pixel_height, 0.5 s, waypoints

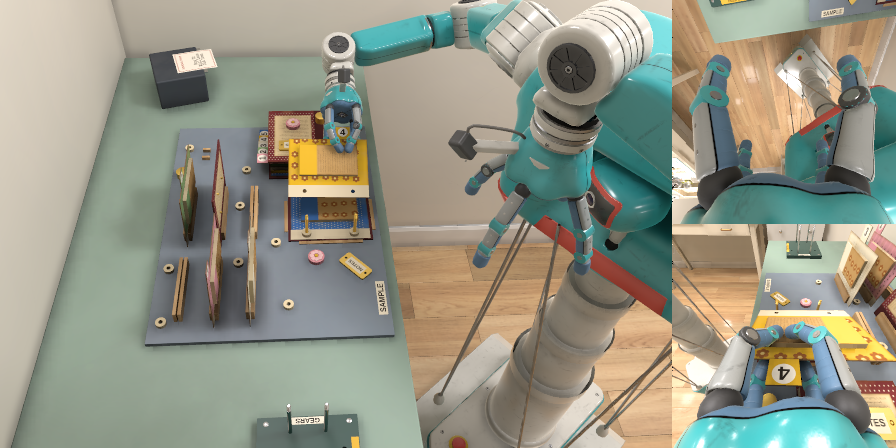R 40 769 865, 6 35 -93, -73 66 20, 10, tips 0 -10 124, 11 0 123, 0 13 123, -13 0 124. L 221 486 432, 0 100 0, -66 0 75, 126, tips 0 73 123, 73 0 123, 0 -73 123, -73 0 123. Base. Camera 883, 2 75 66, 100 -3 0

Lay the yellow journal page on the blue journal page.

R344164108497499498490t499511494i489499494m497487493r516499491 L524223397 B500500500
